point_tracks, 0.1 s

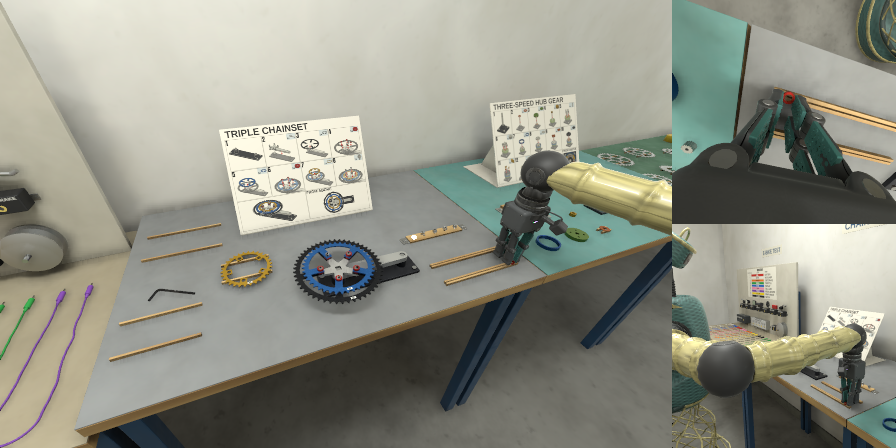R 445 75 758, 0 81 59, -94 20 -27, 14. Base. Camera 1384, 0 -81 -59
0: (524.2, 213.5, 0.687)
1: (511.9, 250.3, 0.762)
2: (501.5, 253.3, 0.753)
base: (0.000, 0.000, 0.000)

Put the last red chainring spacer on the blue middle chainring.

0: (524.8, 211.9, 0.684)
1: (511.8, 249.2, 0.759)
2: (502.6, 251.8, 0.751)
